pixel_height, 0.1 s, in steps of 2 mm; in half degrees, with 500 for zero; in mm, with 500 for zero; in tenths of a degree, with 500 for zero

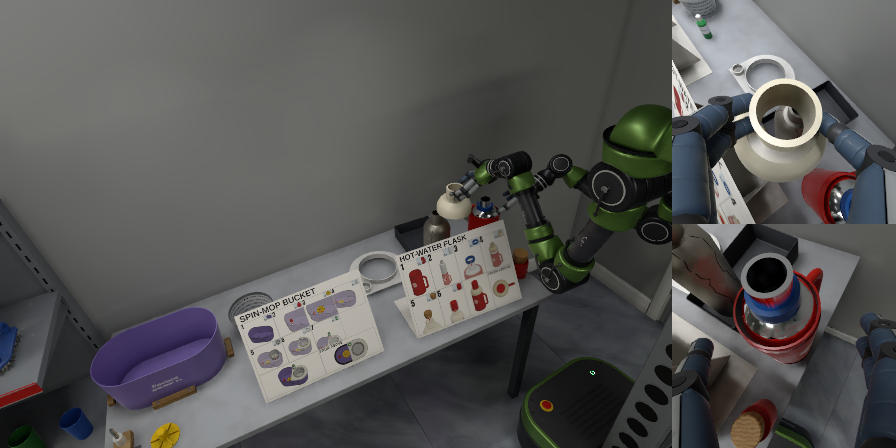R 503 965 1303, -58 72 37, 58 5 81, 126, tips 0 -75 146, 12 74 147, -12 74 147. L 311 822 1224, -72 65 23, 32 1 95, 49, tips 0 35 145, 12 -32 146, -12 -32 146. Base. Camera 1205, -8 60 80, 99 14 0

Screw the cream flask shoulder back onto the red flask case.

R505208110511491517500t500500500i500500500m500500500 L468182189501487500485t500464487i500527492m500526492 B500500500
